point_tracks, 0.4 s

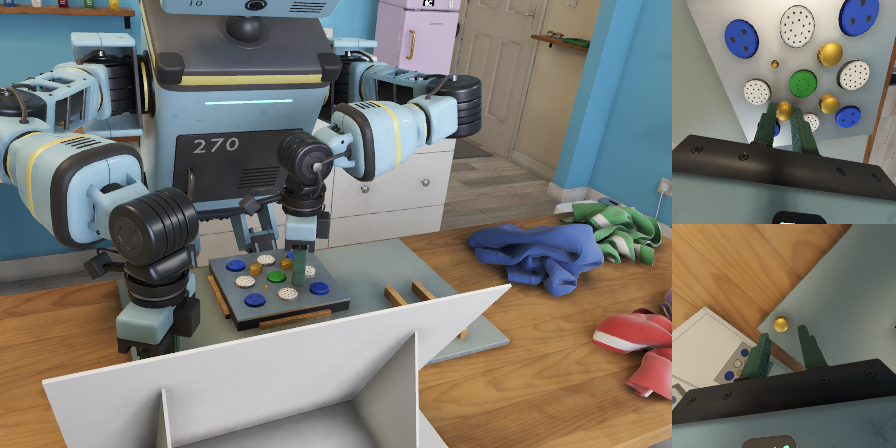R -215 187 703, -10 89 44, 15 -43 89, 37. L -63 85 957, -7 90 44, -2 -44 90, 20. Base. Camera 557, 8 -89 -44
0: (157.1, 292.9, 0.650)
1: (151.0, 389.6, 0.678)
2: (170.4, 359.2, 0.728)
10: (301.0, 208.7, 0.905)
11: (298.4, 267.2, 0.975)
12: (297.4, 279.5, 0.940)
base: (0.000, 0.000, 0.000)

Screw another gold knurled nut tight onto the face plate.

0: (156.9, 292.5, 0.650)
1: (150.9, 389.2, 0.678)
2: (170.3, 358.8, 0.728)
10: (299.4, 208.4, 0.905)
11: (304.0, 270.3, 0.967)
12: (289.6, 275.4, 0.950)
